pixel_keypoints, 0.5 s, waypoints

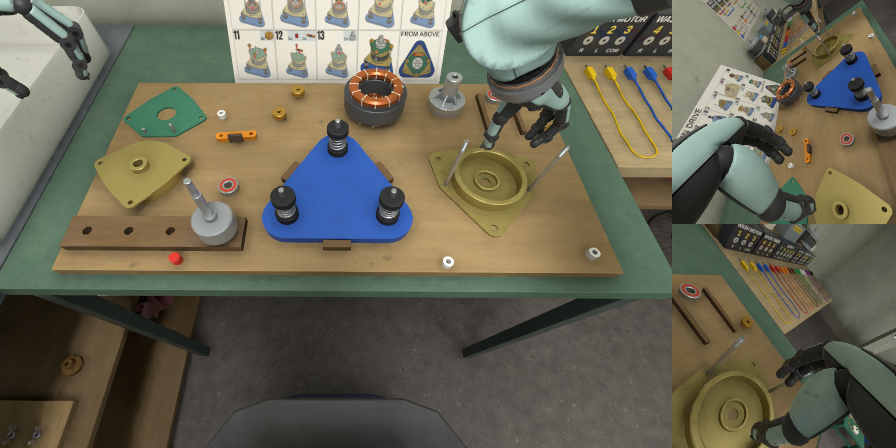R 239 -114 435, 0 49 87, 99 -14 8, 49, tips 13 9 105, 20 71 105, 5 71 105. L -298 -153 333, 0 49 87, -82 50 -28, 45, tips 13 -10 104, 20 -68 105, 6 -68 105. Base. Head 0 46. Camera 1240, 0 -49 -87

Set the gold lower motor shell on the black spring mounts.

R693329670630427632675417632t500500500i500500500m500501500 L111099502178297500249261503t500500500i500499500m500500500 B500500500
